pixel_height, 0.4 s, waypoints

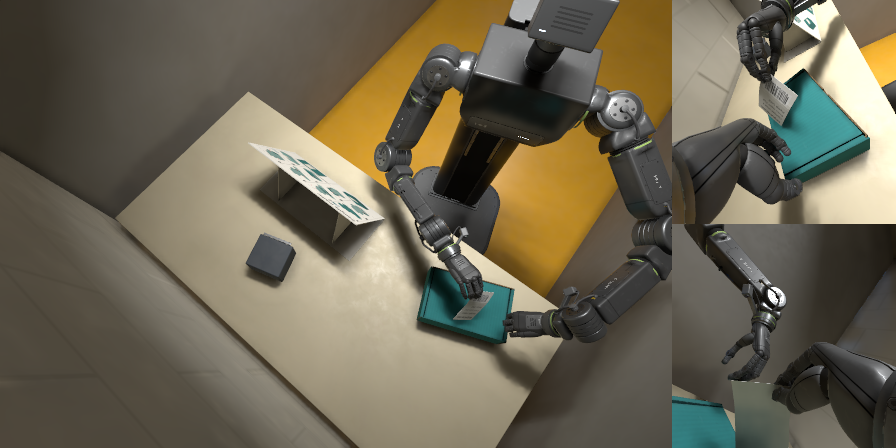R 319 1067 188, 37 63 -68, 30 -78 -55, 0, tips 13 35 104, 17 41 105, 3 41 106, -10 37 101, -23 40 92. L 436 1108 115, 17 98 -2, 98 -17 -12, 31, tips 12 -17 104, 18 -61 105, 3 -61 105, -10 -62 103, -23 -63 92. Base. Camera 1264, -5 94 35, 100 6 0

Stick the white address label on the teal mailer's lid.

R472291177500500500500t495516493i498484492m501494497r500501501 L519321155500500500499t500501500m500500500l500500500
